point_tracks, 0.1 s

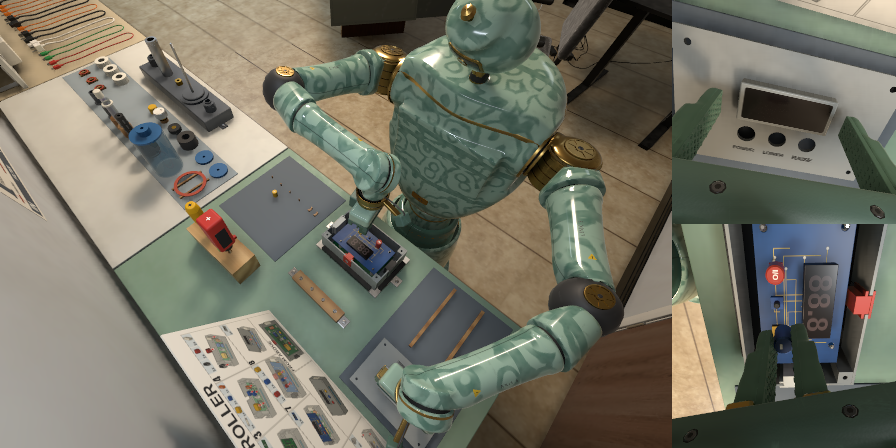R 74 7 753, -1 51 86, -53 73 -44, 14. L 131 355 618, 0 51 86, -72 -60 35, 96. Base. Camera 1616, 0 -51 -86
0: (370.3, 197.9, 0.650)
1: (368.0, 220.8, 0.760)
2: (361.4, 230.7, 0.746)
10: (412.1, 395.8, 0.515)
11: (377.2, 374.6, 0.639)
12: (422.2, 420.0, 0.598)
base: (0.000, 0.000, 0.000)

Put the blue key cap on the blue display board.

0: (375.0, 204.0, 0.663)
1: (371.2, 227.8, 0.770)
2: (367.5, 233.7, 0.762)
10: (411.7, 395.6, 0.515)
11: (376.9, 374.4, 0.639)
12: (421.9, 419.8, 0.598)
